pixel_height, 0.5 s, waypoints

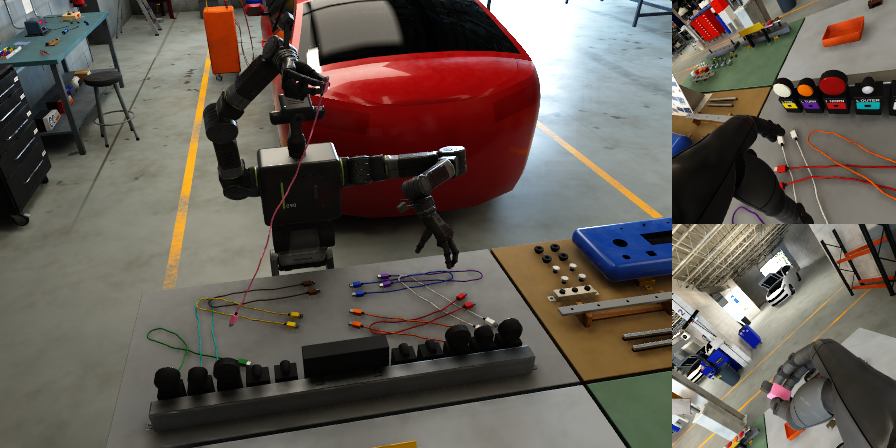R -48 391 1199, 84 22 -50, -51 0 -86, 12, tips 14 33 124, 23 60 125, 6 61 125, -10 43 55, -22 42 51. L 274 977 1289, -9 99 -10, -76 -1 65, 96, tips 15 12 123, 24 -105 124, 6 -106 125, -10 -40 66, -21 -39 60. Base. Camera 1191, -2 55 84, 100 3 0

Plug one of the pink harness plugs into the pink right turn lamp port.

R317084801500500499488t503525490i498487496m500489495r500500500l500500500 L432256216500501500500t500500500i500500500r500500500l500500500
